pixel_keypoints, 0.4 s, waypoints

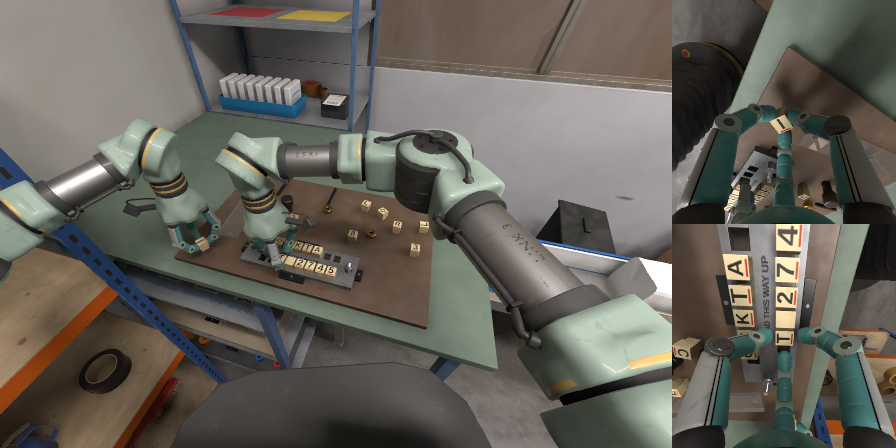R -131 67 597, 5 70 71, -70 53 -48, 29, tips 0 -24 147, 22 13 147, -15 9 146. L -317 38 623, 0 70 71, -70 -51 51, 19, tips 0 14 146, 17 -9 147, -17 -9 147. Base. Head -3 45. Camera 1427, 0 -71 -71

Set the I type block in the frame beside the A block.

R464458493476507507466535480t500497499i502500499m492505500 L363442434383501442382512446t500498499i494502498m506502498 B500500500
